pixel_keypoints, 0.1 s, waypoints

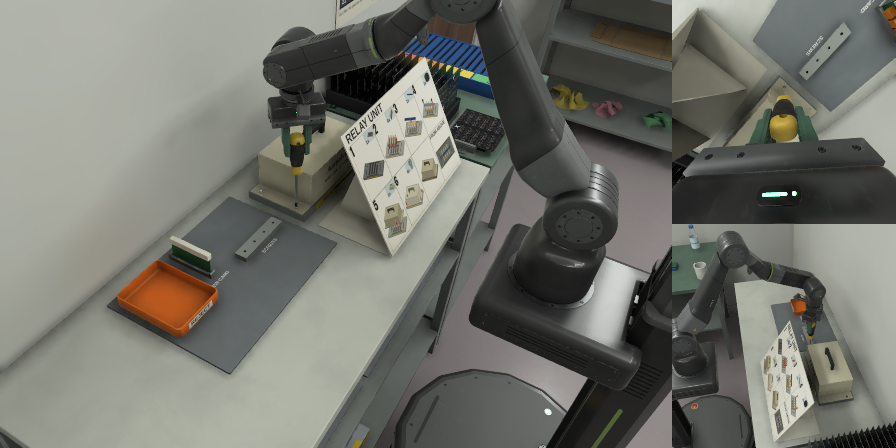R -84 -160 1262, -5 74 68, -96 16 -24, 31. Base. Camera 934, 5 -74 -68

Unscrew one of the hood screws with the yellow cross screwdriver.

R461315502468381507454394497 B500500500
